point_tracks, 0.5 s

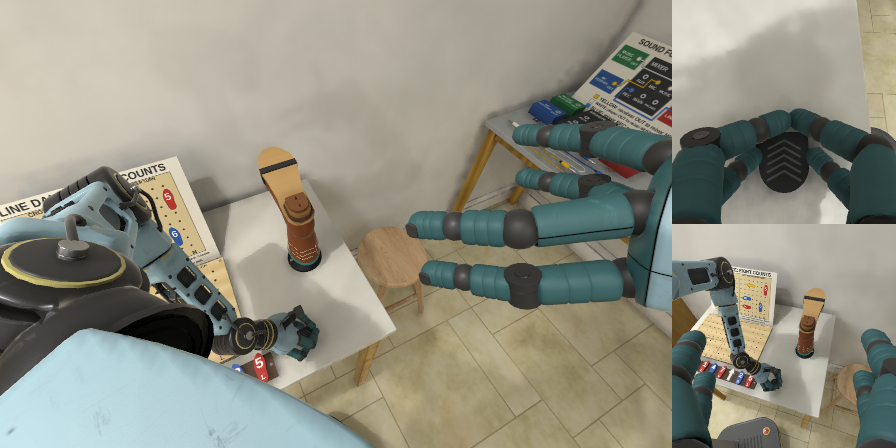R 107 -18 215, -61 -18 77, 72 -53 45, 112, tips 19 -66 131, 19 66 131, -19 66 131, -19 -66 131. L -66 261 754, 57 23 79, 46 70 -54, 0, tips 19 11 126, 19 -3 123, -19 -25 130, -19 26 130. Base. Camera 1564, 0 -61 -80
0: (793.4, 232.5, 0.123)
1: (435.2, 251.1, 0.186)
2: (532.3, 156.1, 0.245)
3: (0.019, -0.066, 0.131)
4: (0.019, 0.066, 0.131)
5: (-0.019, 0.066, 0.131)
6: (-0.019, -0.066, 0.131)
10: (271.9, 332.9, 0.660)
11: (309.6, 334.2, 0.749)
12: (306.2, 326.9, 0.760)
13: (0.019, 0.011, 0.126)
14: (0.019, -0.003, 0.123)
15: (-0.019, -0.025, 0.130)
16: (-0.019, 0.026, 0.130)
base: (0.000, 0.000, 0.000)

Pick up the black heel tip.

0: (792.3, 232.1, 0.123)
1: (434.4, 250.8, 0.186)
2: (531.7, 155.7, 0.245)
10: (281.6, 307.5, 0.599)
11: (320.2, 305.9, 0.697)
12: (304.6, 292.2, 0.717)
13: (0.019, 0.022, 0.131)
14: (0.019, -0.023, 0.131)
15: (-0.019, -0.019, 0.131)
16: (-0.019, 0.019, 0.131)
